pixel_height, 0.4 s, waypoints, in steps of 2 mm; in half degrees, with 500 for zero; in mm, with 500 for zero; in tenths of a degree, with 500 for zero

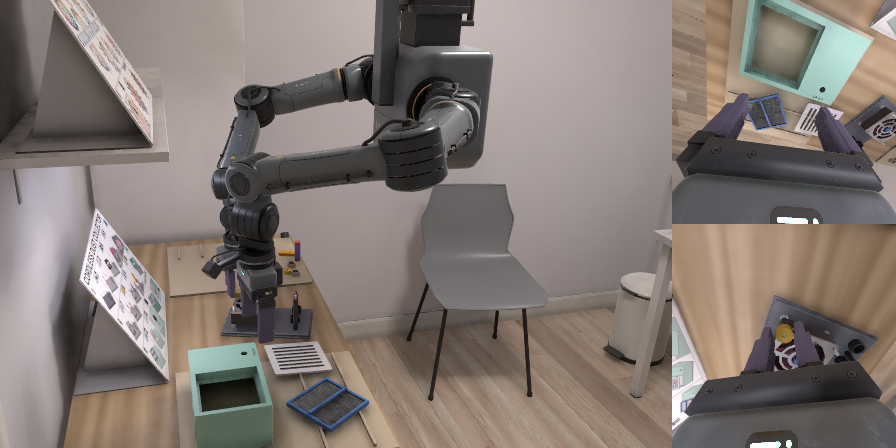R -232 760 1465, 0 100 0, 86 0 51, 30. L -134 615 1055, 0 100 0, -41 0 91, 94. Base. Camera 1653, 1 36 93, 100 -2 0

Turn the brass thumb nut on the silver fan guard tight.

R238289446500398499500 L256321519 B500500500
